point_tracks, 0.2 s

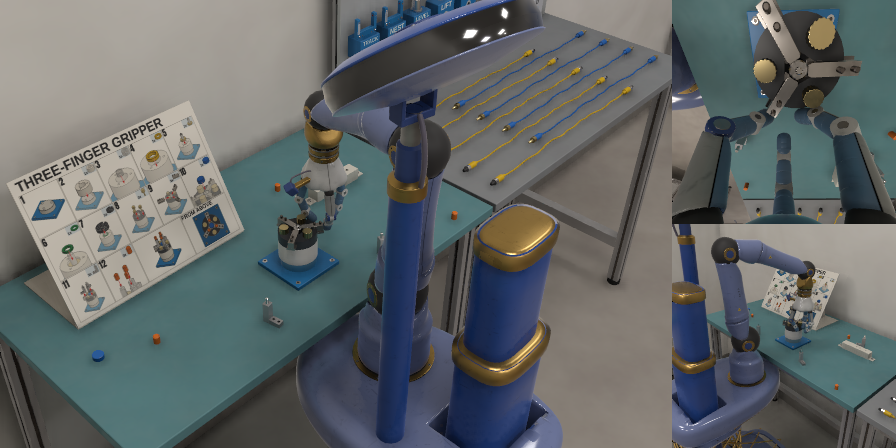R -24 -13 1791, -1 80 60, -27 -58 77, 28, tips 0 -22 146, 20 11 147, -19 11 146. Base. Camera 1170, 1 -80 -61
0: (323.2, 167.4, 1.718)
1: (326.3, 223.4, 1.772)
2: (320.3, 209.9, 1.809)
3: (0.000, -0.022, 0.146)
4: (0.020, 0.011, 0.147)
5: (-0.019, 0.011, 0.146)
base: (0.000, 0.000, 0.000)

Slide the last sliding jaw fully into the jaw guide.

0: (325.2, 166.4, 1.718)
1: (328.3, 222.6, 1.772)
2: (322.2, 208.8, 1.809)
3: (0.000, -0.023, 0.147)
4: (0.019, 0.011, 0.146)
